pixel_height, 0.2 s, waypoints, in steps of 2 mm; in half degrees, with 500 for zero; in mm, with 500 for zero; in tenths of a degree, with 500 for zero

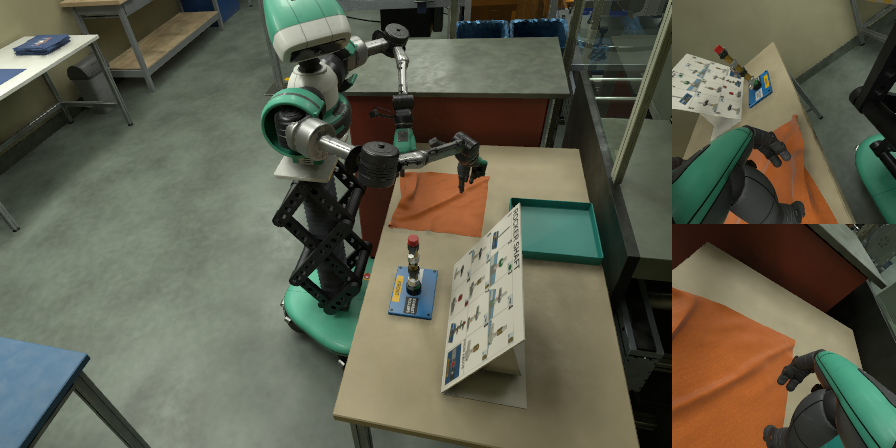R 312 961 1227, -6 99 -9, 52 11 85, 50, tips 15 14 124, 24 79 125, 6 79 125, -10 40 66, -21 39 59. L 113 959 1349, 1 100 0, 12 0 99, 50, tips 15 -14 124, 24 -79 125, 6 -80 125, -10 -40 66, -22 -39 59. Base. Camera 1922, -8 66 75, 99 12 0

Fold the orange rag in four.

R474181480505483497501t500500500i500500500m500500500r500500500l500500500 L397170481500502500501t500500500i500500500m500500500r500500500l500500500 B500500500
